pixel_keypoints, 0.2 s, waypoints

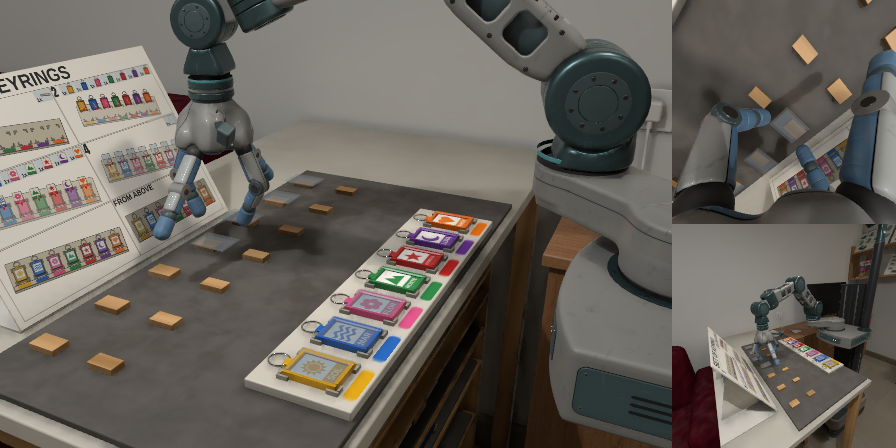R -163 -20 966, 1 92 39, -90 -16 41, 56, tips 0 -37 158, 124 0 138, 0 38 158, -124 0 138. Camera 1276, 0 -92 -39

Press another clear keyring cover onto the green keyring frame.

R372362509399491510358478508t500500500i500500500m500500500r500500500
